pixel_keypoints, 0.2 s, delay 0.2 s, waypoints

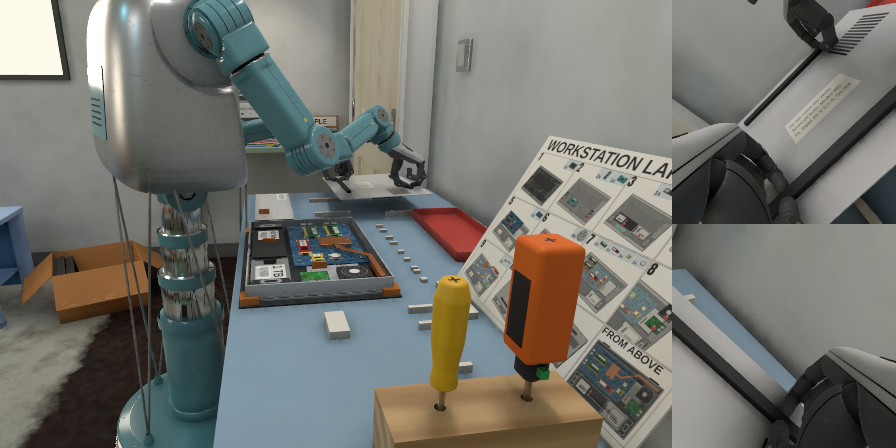R 208 -98 1282, 5 96 28, 99 -9 14, 1, tips 18 35 106, 19 57 108, 6 45 63. L 7 -130 1422, 4 96 28, -99 9 -14, 1, tips 18 -34 106, 18 -57 108, 6 -45 63. Base. Camera 348, 0 -95 -30

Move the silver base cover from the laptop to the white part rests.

R591392510588455510593454509t502513492i503486491m500500500 L517387509516445509521444508t502485492i504515489m500500500 B500500500
